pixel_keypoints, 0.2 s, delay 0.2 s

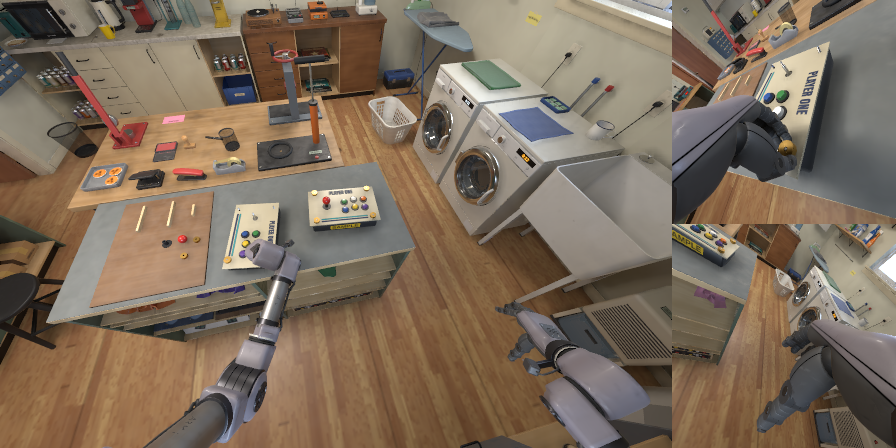R 459 289 600, 0 54 84, 20 -82 53, 96, tips 15 -12 123, 26 105 124, 5 106 125, -16 106 122, -40 102 103. L -259 126 849, 0 54 84, 72 58 -38, 17, tips 15 -31 124, 22 -64 125, 5 -62 125, -11 -40 61, -27 -38 55. Base. Head 11 57. Camera 855, 0 -54 -84

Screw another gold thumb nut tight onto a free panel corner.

R704649500 L422525499430552501432543498t502475490i499513495m500513494r500499497l500499497 B500500500 E499500
